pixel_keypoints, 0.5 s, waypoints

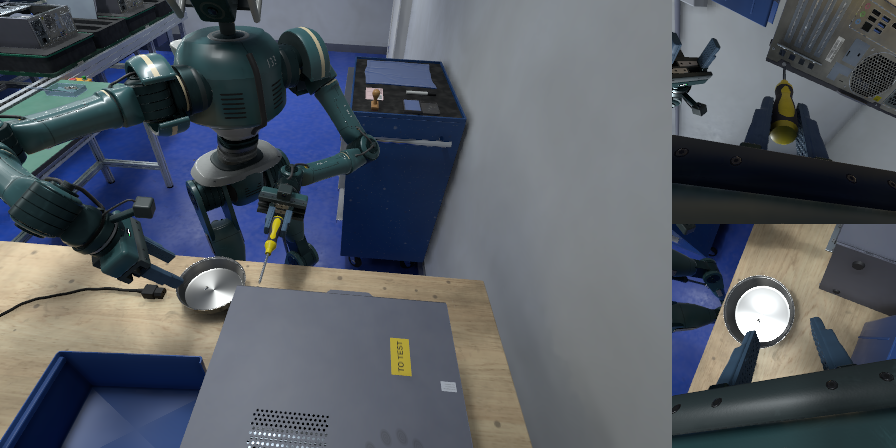R -296 79 627, 41 47 78, 50 60 -63, 57. L -130 11 755, -5 61 -79, 97 21 10, 24. Camera 1576, 4 -74 -68

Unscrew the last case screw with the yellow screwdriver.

R274520500 L452458496441501488436509509
